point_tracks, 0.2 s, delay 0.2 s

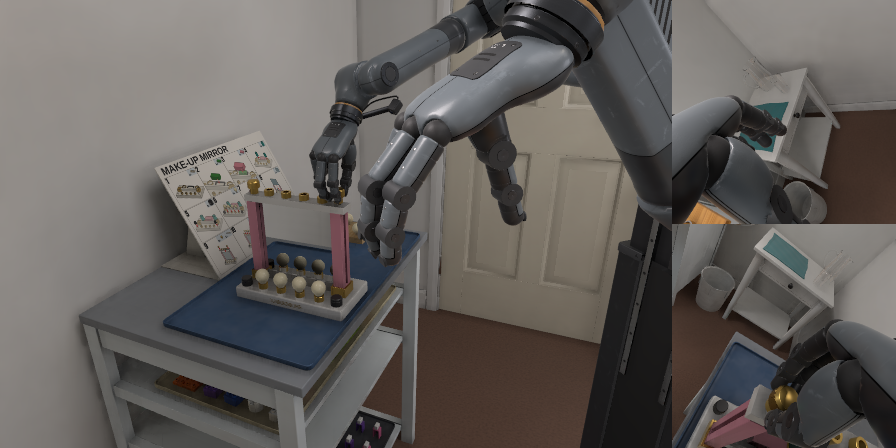R 6 -62 962, 5 92 39, -56 35 -75, 17, tips 17 30 123, 25 64 125, 6 65 124, -13 41 57. L 85 -3 382, 4 92 38, 96 -14 24, 96, tips 17 13 122, 29 -106 123, 6 -107 125, -18 -107 121. Camera 1346, -4 -92 -38
0: (335.0, 130.1, 0.915)
1: (343.1, 188.4, 0.976)
2: (332.4, 194.1, 0.948)
3: (0.017, 0.030, 0.123)
4: (0.025, 0.064, 0.125)
5: (0.006, 0.065, 0.124)
6: (-0.013, 0.041, 0.057)
10: (453.2, 56.1, 0.336)
11: (510.5, 209.0, 0.396)
12: (374.6, 230.1, 0.368)
13: (0.017, 0.013, 0.122)
14: (0.029, -0.106, 0.123)
15: (0.006, -0.107, 0.125)
16: (-0.018, -0.107, 0.121)

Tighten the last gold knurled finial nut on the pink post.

0: (335.3, 130.2, 0.913)
1: (343.5, 190.7, 0.962)
2: (332.0, 192.1, 0.958)
3: (0.019, 0.038, 0.121)
4: (0.025, 0.060, 0.124)
5: (0.006, 0.061, 0.123)
6: (-0.013, 0.043, 0.056)
10: (452.3, 56.0, 0.336)
11: (509.7, 208.8, 0.397)
12: (374.0, 229.8, 0.368)
